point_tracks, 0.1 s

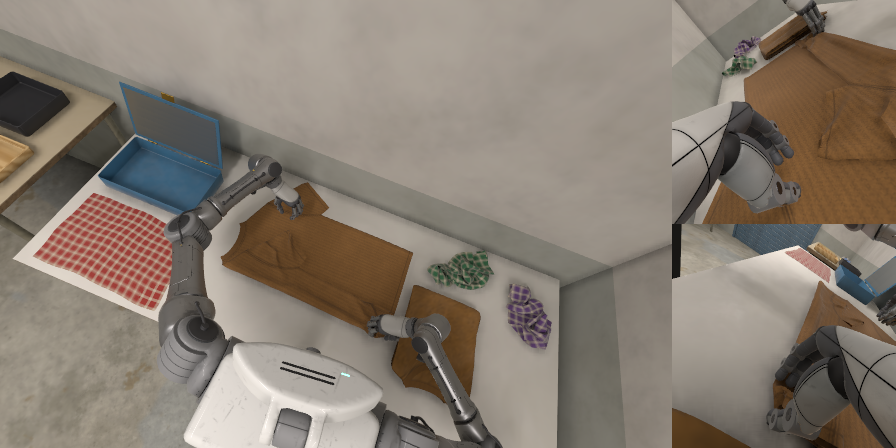R 157 397 1141, -20 52 83, -92 -40 3, 37, tips 14 24 134, 25 77 136, 6 77 135, -11 78 131. L -194 -42 1273, -14 54 83, -93 -36 8, 30, tips 15 -27 134, 25 -74 136, 7 -74 136, -11 -74 131. Base. Camera 1982, 14 -47 -87
0: (390.4, 325.8, 1.042)
1: (386.3, 337.7, 1.141)
2: (371.6, 331.2, 1.142)
3: (0.014, 0.024, 0.134)
4: (0.025, 0.077, 0.136)
5: (0.006, 0.077, 0.135)
6: (-0.011, 0.078, 0.131)
10: (286.6, 193.6, 1.174)
11: (280.5, 210.1, 1.275)
12: (292.0, 214.6, 1.271)
13: (0.015, -0.027, 0.134)
14: (0.025, -0.074, 0.136)
15: (0.007, -0.074, 0.136)
16: (-0.011, -0.074, 0.131)
base: (0.000, 0.000, 0.000)

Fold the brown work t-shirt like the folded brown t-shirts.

0: (390.4, 325.8, 1.042)
1: (386.5, 337.8, 1.141)
2: (371.3, 331.1, 1.142)
3: (0.014, 0.023, 0.134)
4: (0.025, 0.078, 0.135)
5: (0.006, 0.078, 0.136)
6: (-0.011, 0.079, 0.131)
10: (286.5, 193.6, 1.174)
11: (280.5, 210.1, 1.275)
12: (292.0, 214.6, 1.271)
15: (0.007, -0.074, 0.135)
